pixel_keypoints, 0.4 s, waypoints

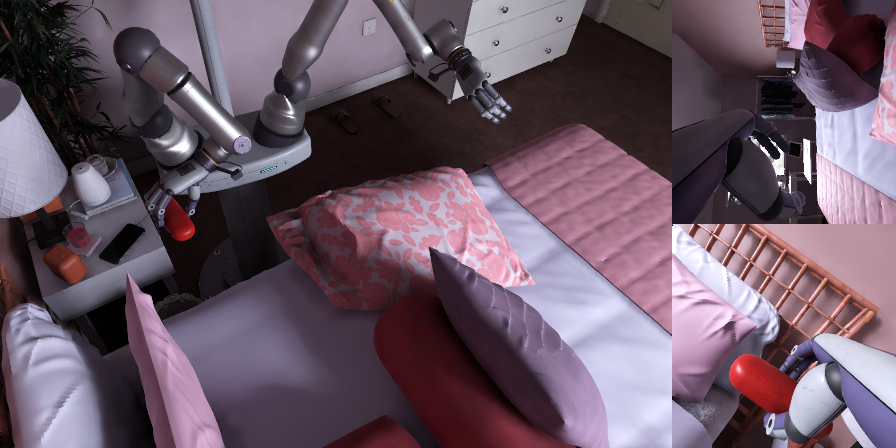R -408 -17 1231, -34 82 46, -68 12 -72, 53, tips 17 19 136, 26 88 138, 5 88 138, -15 88 134. L 419 -295 1282, 77 59 26, 16 -57 80, 56, tips 17 -15 137, 26 -88 137, 5 -88 138, -15 -88 133. Camera 1264, -1 -64 -77

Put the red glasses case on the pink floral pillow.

R398403500400466494387477494t501517497i499489499m500494499r500497499 L626285500657323498660338503t500500500i500500500r500501501
